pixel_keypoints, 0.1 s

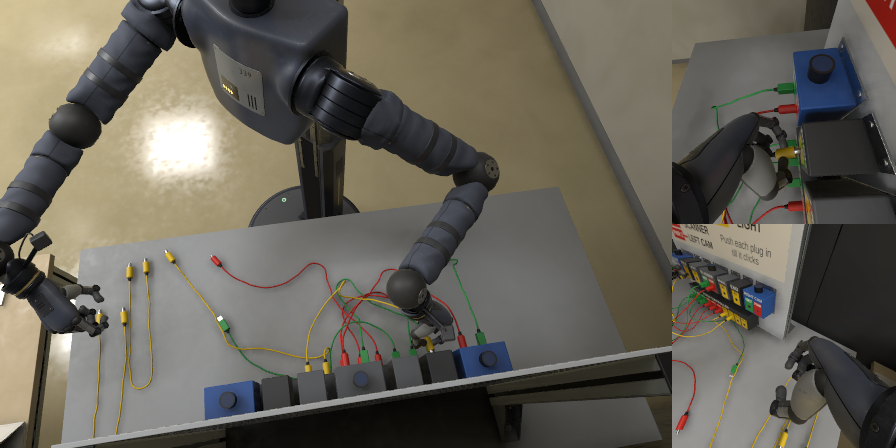R -474 176 881, 42 19 89, 41 83 -37, 16, tips 17 25 106, 17 69 108, 6 44 74, -10 40 66, -21 39 60. L 198 264 933, -14 82 56, -84 21 -50, 2, tips 14 -34 106, 23 -58 108, 6 -45 62, -10 -43 56, -22 -41 51. Base. Camera 1108, 1 -41 -91

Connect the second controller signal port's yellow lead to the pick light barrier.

R212626500269613501273641499t500500500i499500500m500500501r500500501l500500500 L604625492587688491593684488t507475483i501523483m500501501r500500500l500500501 B500500500
